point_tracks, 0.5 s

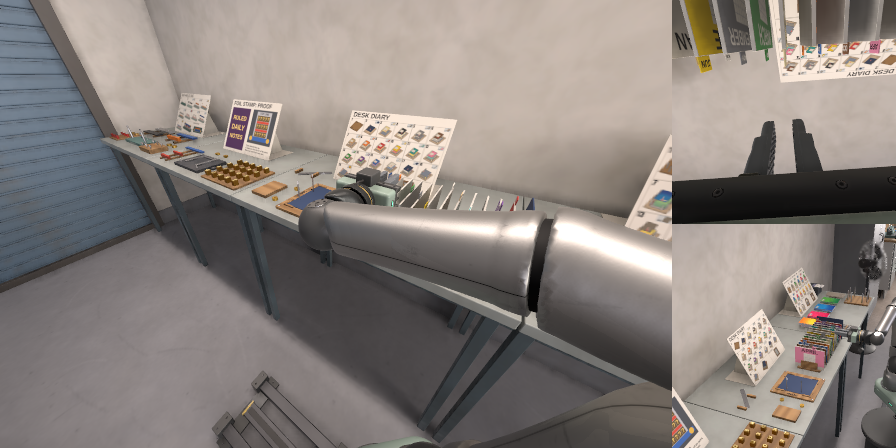R 115 -99 486, 59 -45 67, -81 -33 49, 16. Base. Head -9 34. Camera 400, 0 -83 -56
0: (359.0, 198.1, 0.406)
1: (395.7, 179.3, 0.477)
2: (380.3, 175.5, 0.495)
base: (0.000, 0.000, 0.000)
head: (-0.151, 0.594)

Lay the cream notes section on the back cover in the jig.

0: (357.5, 219.9, 0.432)
1: (392.5, 198.9, 0.503)
2: (378.0, 194.7, 0.521)
